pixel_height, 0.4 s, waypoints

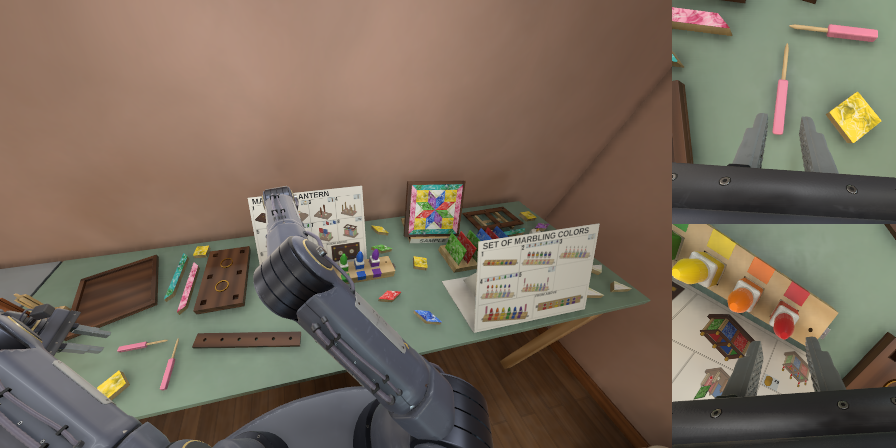R -148 575 477, 1 100 0, -66 1 -75, 40. L -642 651 234, 56 82 13, 23 0 -97, 30. Base. Camera 732, 0 67 74, 100 0 0

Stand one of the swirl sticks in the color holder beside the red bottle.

R290254157 L131344018500503499500 B500500500
